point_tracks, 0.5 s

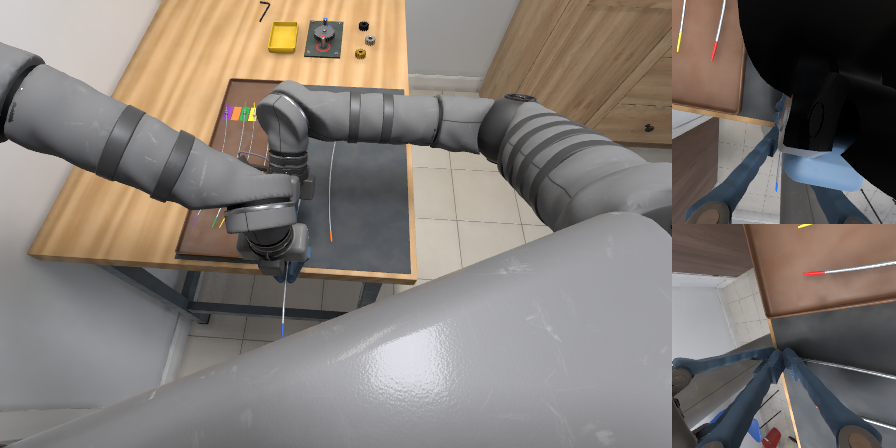R -92 51 637, -7 89 46, 10 -45 89, 0. L -93 91 624, 0 46 89, 100 4 -2, 2. Camera 605, 0 -47 -89
0: (287.0, 191.1, 0.582)
1: (285.3, 252.8, 0.628)
2: (287.6, 247.3, 0.646)
10: (275.0, 246.1, 0.518)
11: (291.1, 272.1, 0.624)
12: (279.2, 271.7, 0.625)

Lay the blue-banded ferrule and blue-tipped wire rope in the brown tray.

0: (291.0, 186.6, 0.566)
1: (288.1, 250.0, 0.613)
2: (290.4, 244.2, 0.631)
10: (274.6, 246.6, 0.520)
11: (290.1, 272.6, 0.627)
12: (279.4, 272.1, 0.627)
